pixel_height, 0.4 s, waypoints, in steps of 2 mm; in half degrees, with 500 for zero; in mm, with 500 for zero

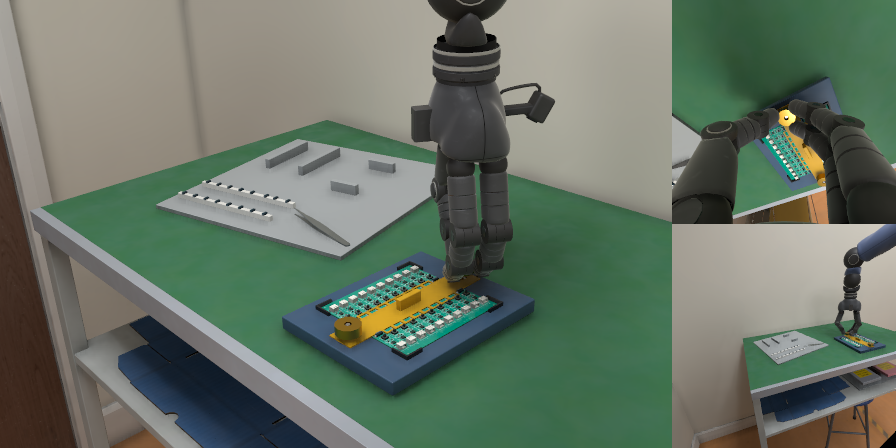R 106 364 717, 0 100 0, 16 0 -99, 12, tips 0 -18 177, 15 15 178, -15 18 178. Camera 1189, -2 41 91, 100 5 0

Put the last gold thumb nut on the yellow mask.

R463252412499597500488t500508497i500495498m500493498
